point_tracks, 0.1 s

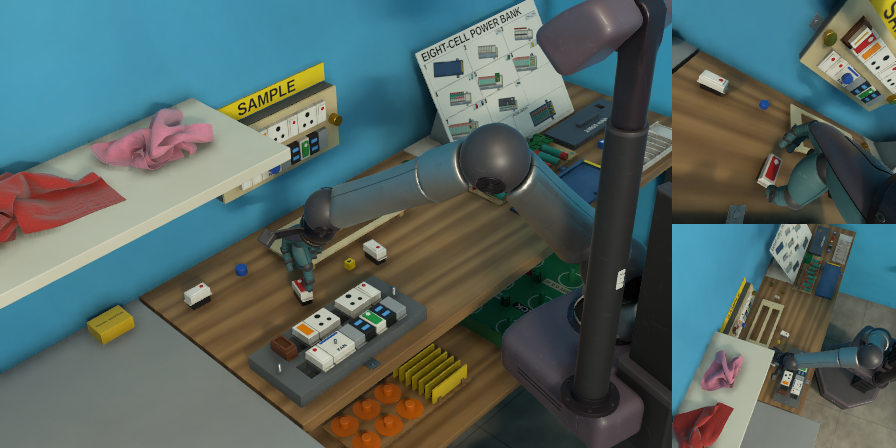R -66 95 1767, 5 82 57, -42 -50 76, 57, tips 15 11 124, 23 83 126, 6 83 125, -10 40 66, -21 39 59. Base. Camera 1148, -5 -82 -57
0: (295.1, 221.3, 1.698)
1: (308.1, 284.6, 1.737)
2: (292.1, 262.4, 1.796)
3: (0.015, 0.011, 0.124)
4: (0.023, 0.083, 0.126)
5: (0.006, 0.083, 0.125)
6: (-0.010, 0.040, 0.066)
7: (-0.021, 0.039, 0.059)
base: (0.000, 0.000, 0.000)

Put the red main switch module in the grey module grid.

0: (295.7, 231.6, 1.709)
1: (308.8, 294.1, 1.749)
2: (292.8, 271.5, 1.808)
6: (-0.010, 0.040, 0.065)
